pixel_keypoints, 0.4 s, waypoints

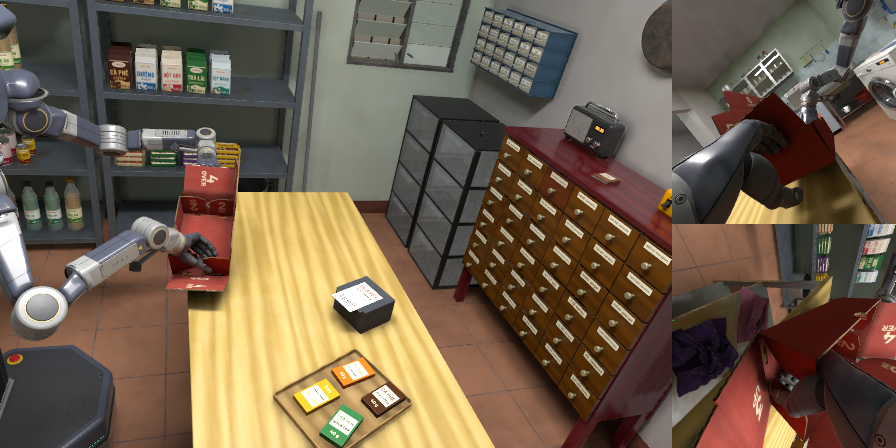R -359 121 1416, 65 62 44, -28 -35 89, 0, tips 17 38 124, 20 54 126, 4 48 124, -11 43 120, -27 49 110. L -414 -96 1578, 5 99 -14, -29 15 95, 63, tips 15 -7 125, 21 -86 125, 4 -83 125, -13 -88 122, -28 -89 109. Base. Camera 1727, 15 -85 -51

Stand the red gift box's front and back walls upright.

R339524503372566502372562502t501526488i500482491m500497498r500501500l500501500 L366417474366475492366476485t500499500i500497500m500493500r500500500l500500500 B500500500
